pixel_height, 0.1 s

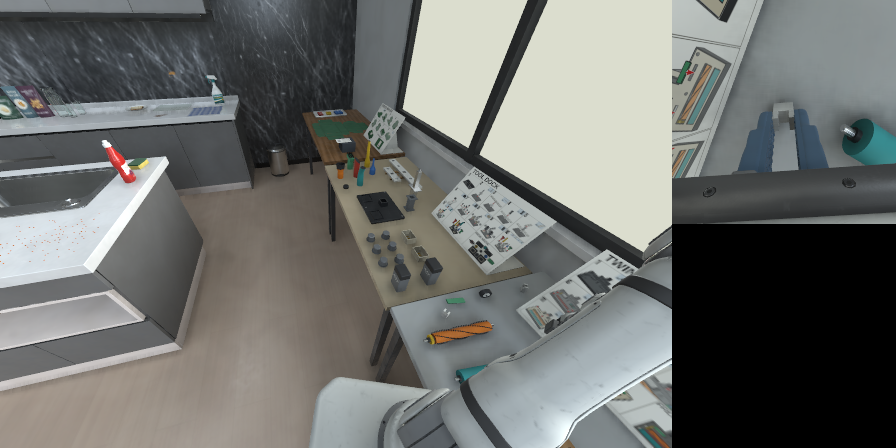R 605 701 241, 0 100 0, -68 0 -73, 17. Base. Camera 735, 0 66 75, 100 0 0

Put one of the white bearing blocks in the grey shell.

R547351039500501500492 B500500500
